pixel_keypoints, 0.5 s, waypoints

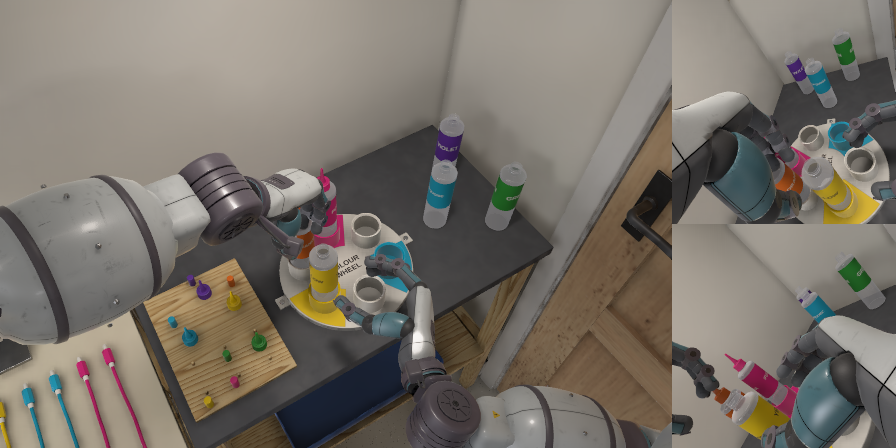R 40 101 929, -77 -36 53, 61 -64 46, 62, tips 22 16 153, 34 99 154, 9 99 154. L -56 19 895, 4 57 82, -46 74 -49, 35, tips 21 -30 153, 34 -86 155, 9 -86 154. Base. Camera 1757, -1 -59 -81

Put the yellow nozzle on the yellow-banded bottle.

R585638499507616499537564499t500500500i500500500m500500500 L377503593379578586402552576t500500500i500500500m500501500 B500500500
